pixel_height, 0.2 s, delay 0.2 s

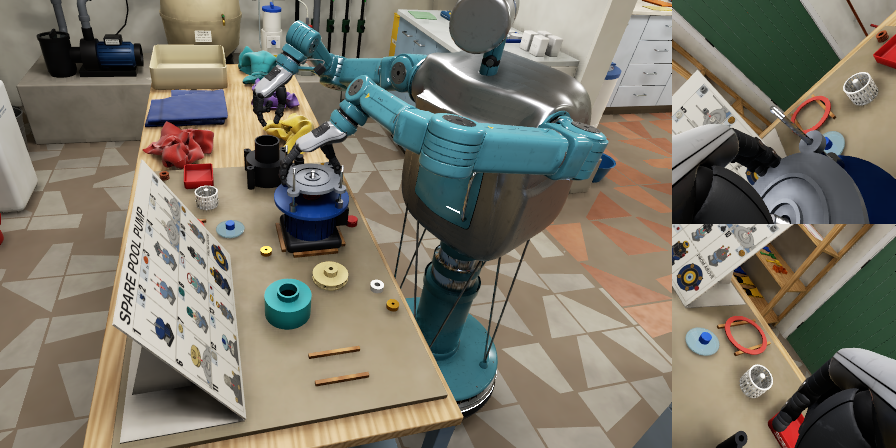R -137 521 1155, 0 100 0, -83 1 -55, 10, tips 15 29 124, 16 65 125, 6 43 74. L -20 553 935, -4 100 -3, 95 4 31, 96, tips 16 22 118, 22 -107 123, 5 -109 124. Base. Camera 735, 4 59 81, 100 -7 0

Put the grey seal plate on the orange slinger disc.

R269119214500500500499t500500500i500500500m500500500 L308185155500500500500t497488503i498520504m502512502 B500500500
